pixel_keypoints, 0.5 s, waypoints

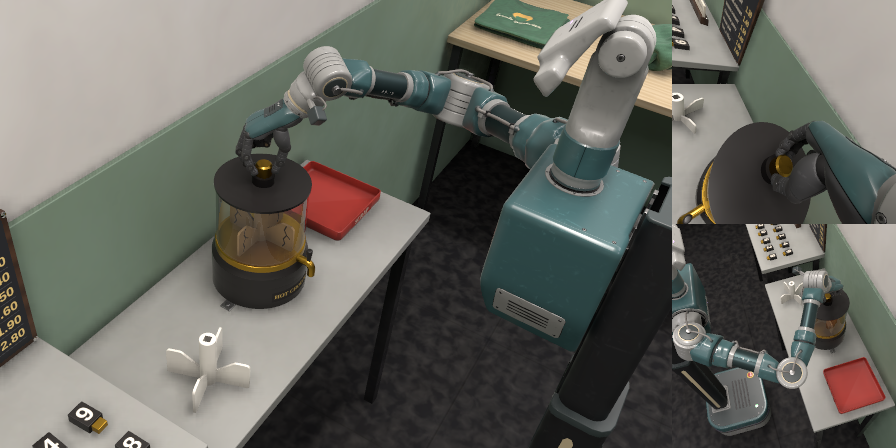R -136 -108 1311, -9 77 64, -99 -4 -9, 23, tips 15 27 124, 24 65 125, 6 67 125, -10 40 64, -22 39 58. Base. Camera 1054, 10 -77 -64

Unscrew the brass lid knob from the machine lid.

R430330500441414499414412501t500494501i500504501m500504501r500500502l500500502 B500500500
